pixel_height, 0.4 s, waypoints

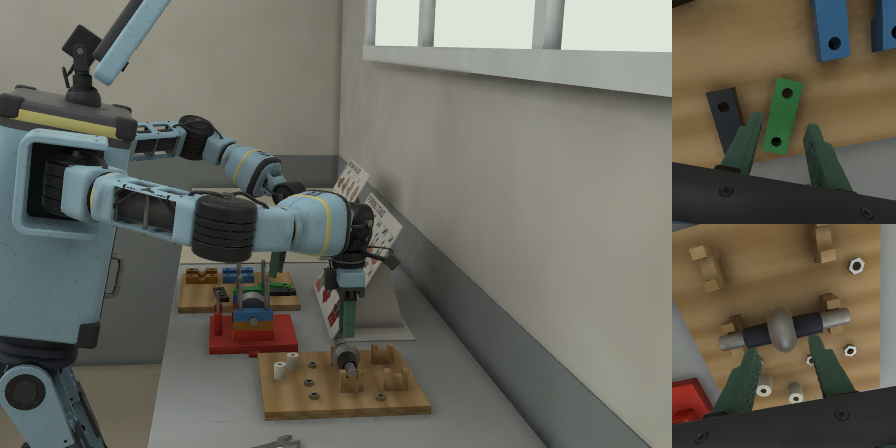R 34 527 1482, 0 100 -1, 14 -1 -99, 47. L -143 583 2063, -16 99 5, 25 -1 97, 40. Base. Camera 648, 1 22 98, 100 -3 0

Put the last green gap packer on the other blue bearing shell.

R345325122 L274282031499500500500 B500500500
